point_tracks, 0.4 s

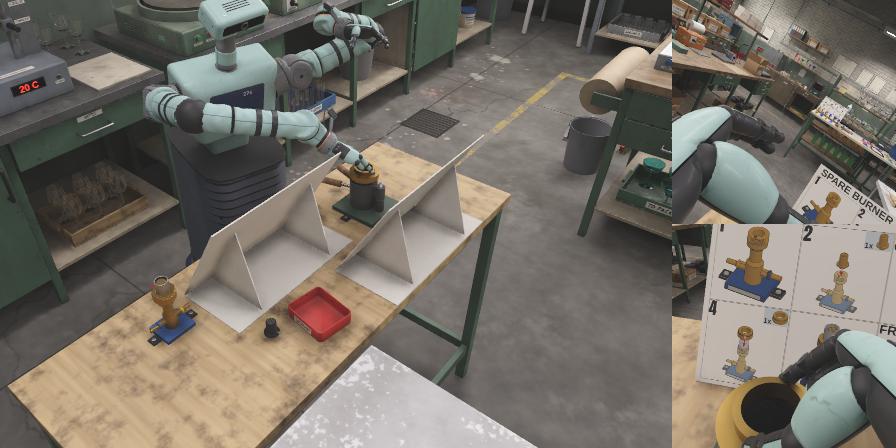R 77 -160 1599, 51 36 79, 63 47 -62, 34, tips 12 8 105, 13 72 108, 5 38 53. L 94 -509 1635, 14 75 -64, -99 13 -7, 81, tips 13 10 103, 18 -89 104, 3 -89 105. Base. Camera 1000, 0 -79 -62
0: (341.1, 145.6, 1.504)
1: (356.2, 161.5, 1.615)
2: (369.1, 169.5, 1.582)
3: (0.012, 0.008, 0.105)
4: (0.013, 0.072, 0.108)
5: (0.005, 0.038, 0.053)
10: (360.6, 21.8, 1.712)
11: (350.4, 46.1, 1.631)
12: (385.3, 42.1, 1.638)
13: (0.013, 0.010, 0.103)
14: (0.018, -0.089, 0.104)
15: (0.003, -0.089, 0.105)
base: (0.000, 0.000, 0.000)

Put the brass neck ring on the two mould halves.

0: (340.7, 148.0, 1.510)
1: (357.5, 164.9, 1.616)
2: (366.8, 170.6, 1.592)
3: (0.014, 0.032, 0.101)
4: (0.014, 0.057, 0.107)
10: (360.5, 21.7, 1.712)
11: (350.3, 46.0, 1.632)
12: (385.1, 42.0, 1.638)
